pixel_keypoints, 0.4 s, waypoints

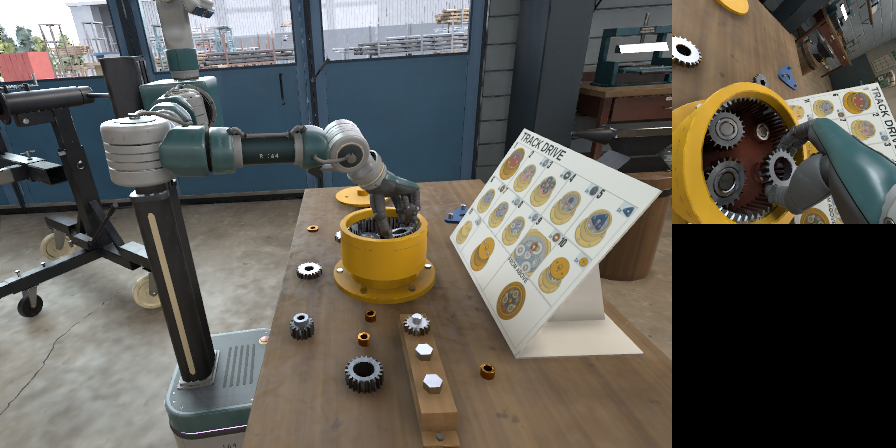R 126 16 795, 28 93 21, 63 -35 69, 44, tips 16 16 124, 24 74 126, 6 75 124, -10 43 56, -22 42 51. Base. Camera 453, -6 -91 -40

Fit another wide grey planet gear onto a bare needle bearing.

R547441509556534516569520502t502545484i497474493m500476493r500500500l500500500 B500500500
